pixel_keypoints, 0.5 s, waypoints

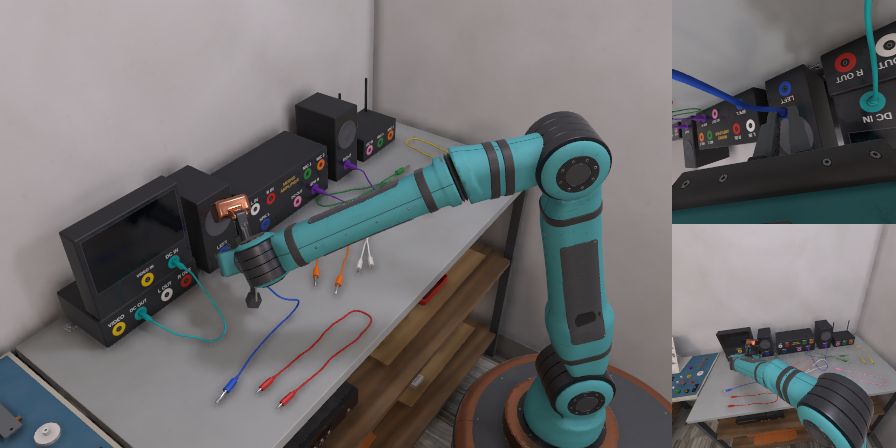R -214 67 1334, -37 1 93, -89 29 -35, 12. Camera 955, -2 -80 -60

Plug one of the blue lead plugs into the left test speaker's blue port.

R445529551417537532411544531
